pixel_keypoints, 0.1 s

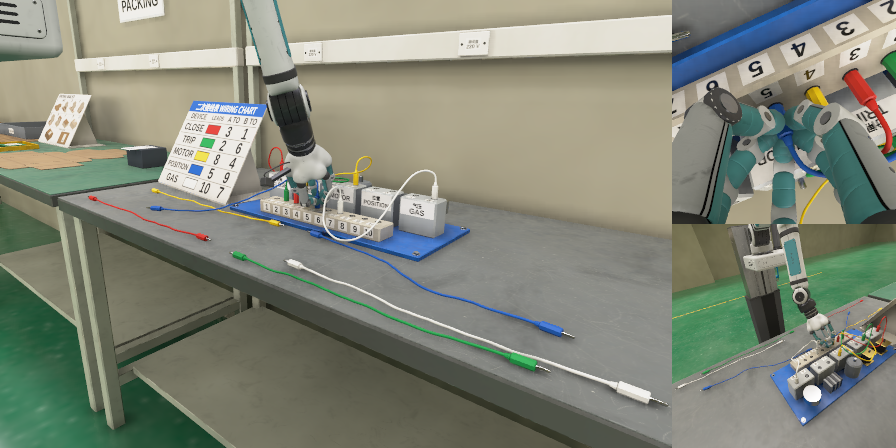R -42 -61 1011, 19 65 74, 32 -75 58, 7, tips 0 -13 140, 12 -3 146, 7 8 145, -6 8 145, -10 -3 146. Camera 302, 2 -96 -29

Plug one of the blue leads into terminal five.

R470402501479468499484452503t500494507i505497499m503506501r496506501l493497499
